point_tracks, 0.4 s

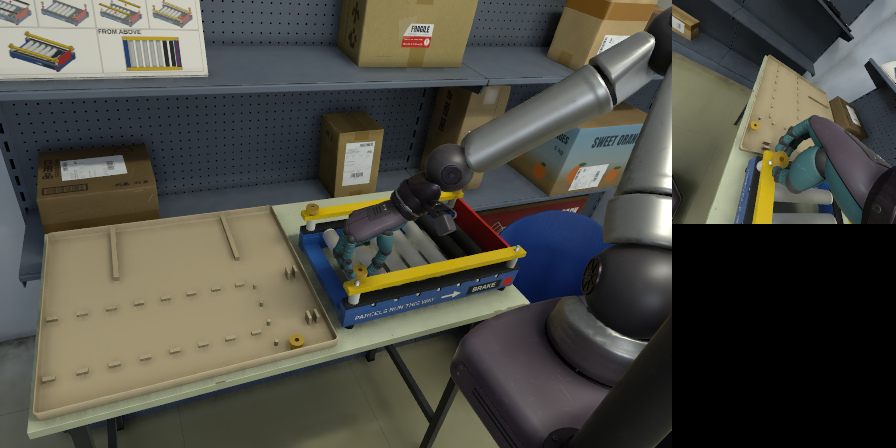R 43 80 849, -13 79 59, -99 -4 -16, 20, tips 14 28 124, 23 62 126, 6 63 125, -10 43 56, -22 42 51. Base. Camera 710, 13 -80 -59
0: (371.0, 213.7, 0.778)
1: (370.2, 268.3, 0.852)
2: (348.4, 267.8, 0.846)
3: (0.014, 0.028, 0.124)
4: (0.023, 0.062, 0.126)
5: (0.006, 0.063, 0.125)
6: (-0.010, 0.043, 0.056)
7: (-0.022, 0.042, 0.051)
base: (0.000, 0.000, 0.000)

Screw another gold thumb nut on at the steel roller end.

0: (370.0, 217.3, 0.781)
1: (365.3, 271.2, 0.855)
2: (351.7, 270.9, 0.851)
3: (0.016, 0.043, 0.120)
4: (0.022, 0.054, 0.124)
5: (0.006, 0.056, 0.123)
